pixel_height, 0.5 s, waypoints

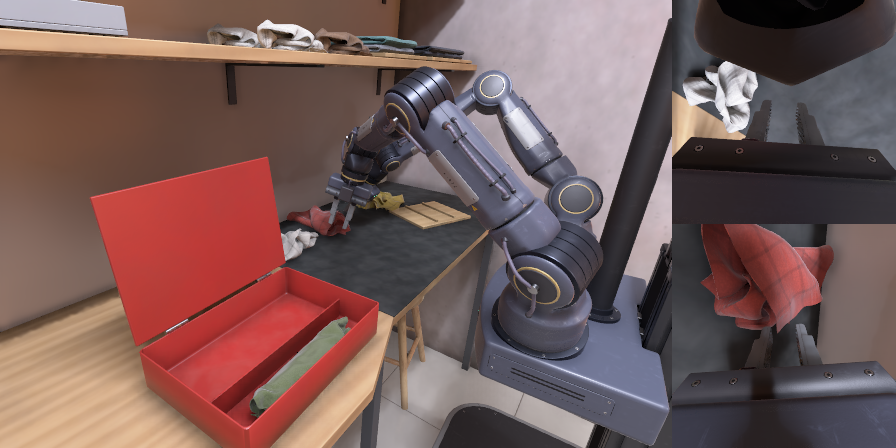R 34 396 1150, -53 77 36, -64 -64 43, 28. L 17 381 955, -25 97 6, 94 26 -24, 30. Base. Camera 471, 1 38 93, 100 -2 0

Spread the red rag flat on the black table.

R335209044500500500500 L338220090500500500500 B500500500
